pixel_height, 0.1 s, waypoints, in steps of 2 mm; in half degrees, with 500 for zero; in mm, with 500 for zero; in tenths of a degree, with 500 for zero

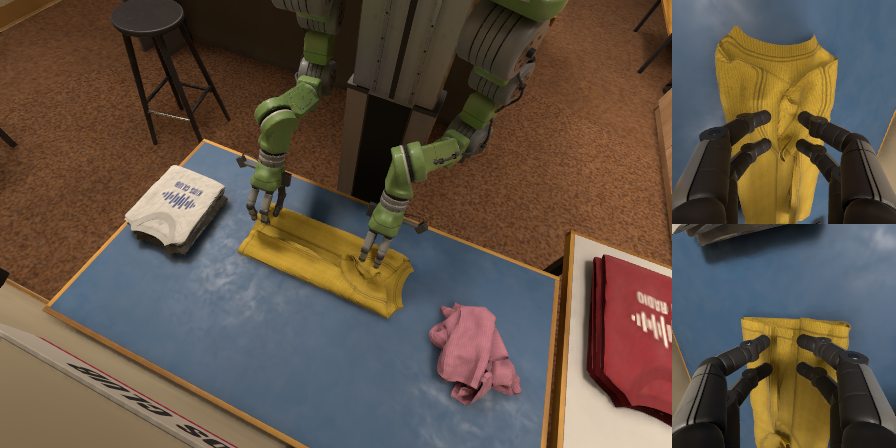R -139 736 484, -16 91 -38, 34 42 84, 29, tips 19 -22 147, 18 22 146, -18 22 147, -18 -22 147. L 136 735 372, -17 91 -37, -37 -41 -83, 29, tips 18 23 147, 18 -22 147, -18 -23 146, -18 23 147. Base. Camera 1615, 5 85 53, 100 -6 0

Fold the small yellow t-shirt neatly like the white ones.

R264213440501500500499t500500500i500500500m500500500r500500500 L372253441501500499501t500500500i500500500m500500500r500500500 B500500500
